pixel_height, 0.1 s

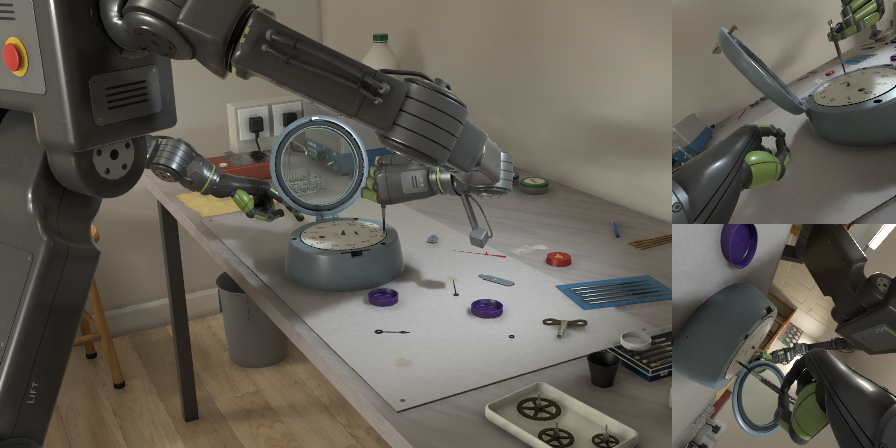R 56 403 1353, -33 16 93, -94 7 -34, 0, tips 17 36 106, 19 52 108, 7 45 63, -10 43 56, -22 42 51. L -149 528 1491, 36 93 -9, -88 31 -36, 0, tips 33 -78 94, 29 -110 122, 5 -40 64, -10 -38 59, -22 -37 54. Base. Camera 554, -1 33 94, 100 4 0

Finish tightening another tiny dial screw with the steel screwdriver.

R378182152500500500500t501512495i504485487m500500500r500500499l501499501 L267230026t500500500i500500500m500501501r500500500l500500500
